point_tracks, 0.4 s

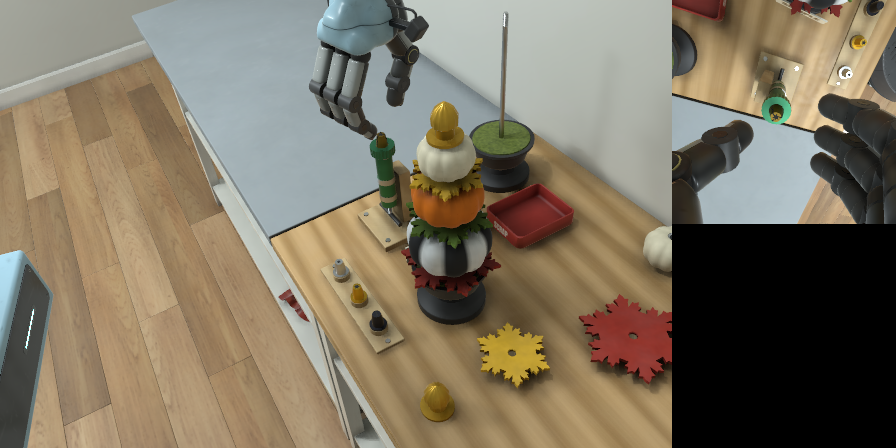R 54 -169 881, 14 73 67, -76 52 -40, 54, tips 0 -40 176, 30 38 178, 0 38 178, -30 38 178. Camera 730, -15 -72 -68
0: (363.8, 24.1, 0.800)
1: (392.0, 92.6, 0.896)
2: (353.8, 115.6, 0.866)
3: (0.000, -0.040, 0.176)
4: (0.030, 0.038, 0.178)
5: (0.000, 0.038, 0.178)
6: (-0.030, 0.038, 0.178)

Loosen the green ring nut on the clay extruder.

0: (366.3, 27.5, 0.813)
1: (394.9, 94.5, 0.908)
2: (356.0, 117.1, 0.880)
